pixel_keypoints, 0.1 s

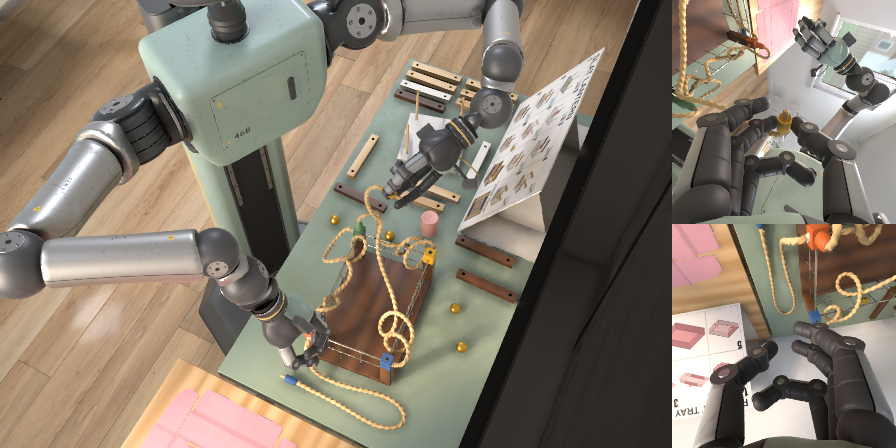R -34 224 1278, 47 59 65, 50 -79 35, 15, tips 0 -16 145, 23 19 147, 0 16 146, -23 -21 97. L 104 -62 1333, -76 64 10, -24 -14 -96, 11, tips 0 15 146, 23 -25 146, 0 -13 147, -23 22 97. Base. Camera 1442, -6 -52 -85

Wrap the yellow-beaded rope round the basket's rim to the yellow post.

R445636500474702499486673501t500500500i500500500m500500500r500500501 L605394495553456503556459495t500493498i500500500m500508497r500500501 B500500500
